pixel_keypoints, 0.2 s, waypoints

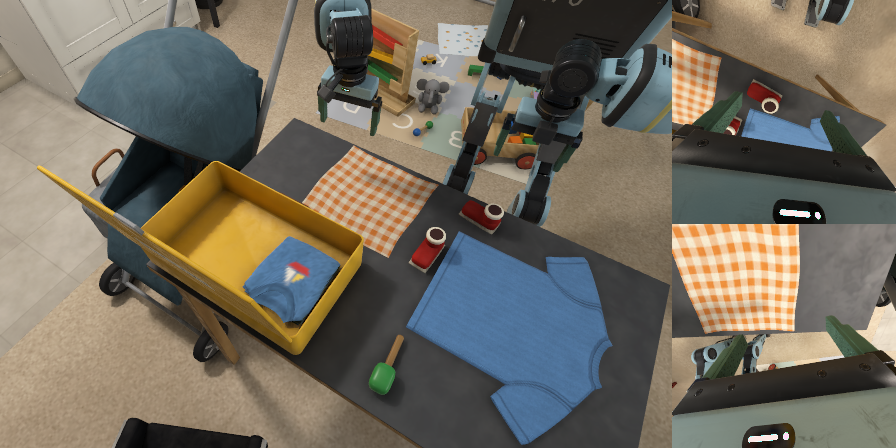R 28 -231 955, 0 57 82, -93 -31 21, 110. L 395 -139 864, 0 57 82, 93 31 -21, 110. Base. Camera 806, 0 -57 -82

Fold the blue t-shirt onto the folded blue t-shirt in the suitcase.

R513280500538358500485337500 L714330500 B556522474
